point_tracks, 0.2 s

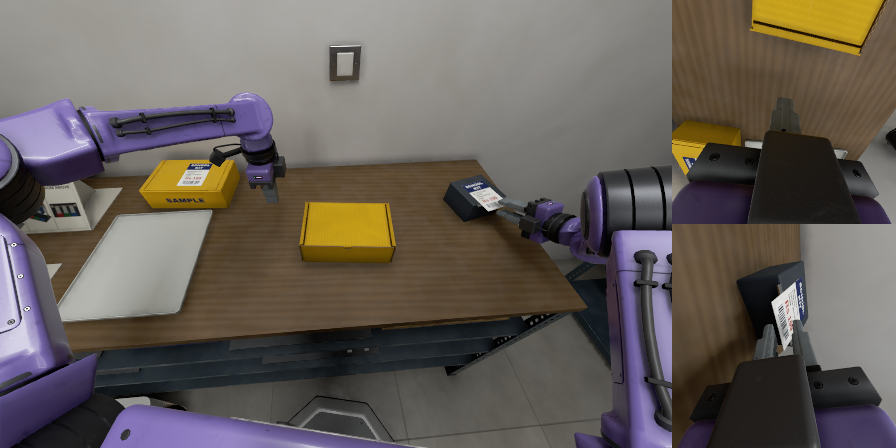R 464 -45 685, -31 -39 87, -14 -89 -44, 23. L -159 -66 624, 0 62 78, -1 78 -62, 0. Base. Head 7 49. Camera 579, 0 -65 -76
0: (550.4, 223.5, 0.581)
1: (502.7, 213.6, 0.695)
2: (505.3, 199.3, 0.676)
10: (260.4, 156.8, 0.530)
11: (270.8, 199.5, 0.617)
12: (272.2, 193.8, 0.630)
base: (0.000, 0.000, 0.000)
head: (0.121, 0.860)

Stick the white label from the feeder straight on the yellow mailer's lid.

0: (542.5, 220.4, 0.596)
1: (497.2, 211.2, 0.709)
2: (499.5, 197.1, 0.690)
10: (260.3, 156.8, 0.529)
11: (270.8, 199.6, 0.617)
12: (272.1, 193.8, 0.629)
